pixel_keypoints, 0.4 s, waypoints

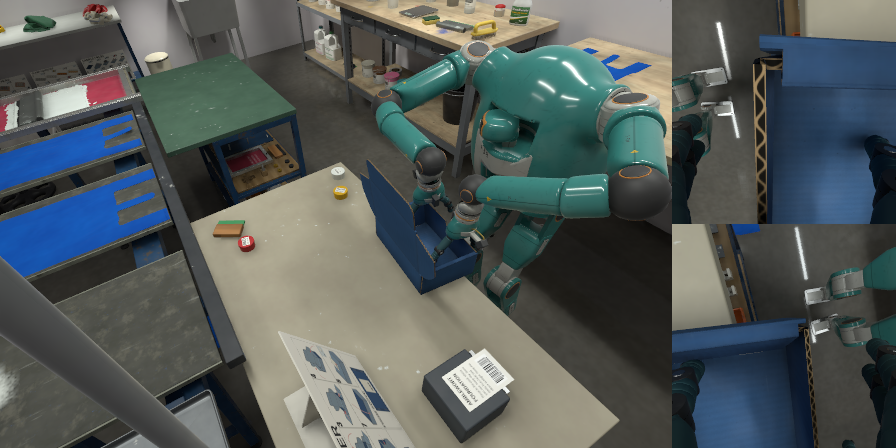R 270 -26 1107, 16 54 82, 92 -39 9, 126, tips 0 -75 145, 12 74 146, -12 74 147. L 328 86 1034, 2 71 71, -93 28 -26, 126, tips 0 76 145, 12 -75 147, -12 -75 146. Base. Camera 817, -9 -72 -69

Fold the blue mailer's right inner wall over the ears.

R586443508564492512605467506t500502501i500500500m500501500 L624509509598566515639538505t500481506i500500500m500500500 B500500500
